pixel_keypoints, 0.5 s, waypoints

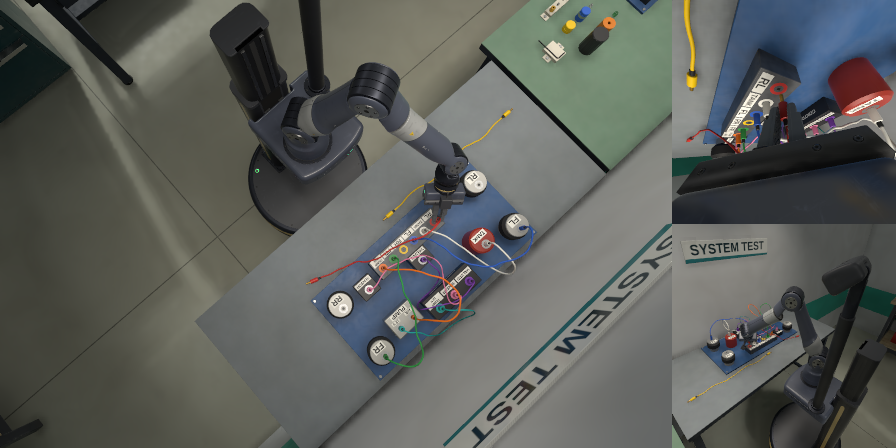R 313 -22 1283, 2 68 73, 100 -1 -1, 12. Base. Camera 1370, 0 -14 -99

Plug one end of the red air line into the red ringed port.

R605447512595489511602490511 B500500500
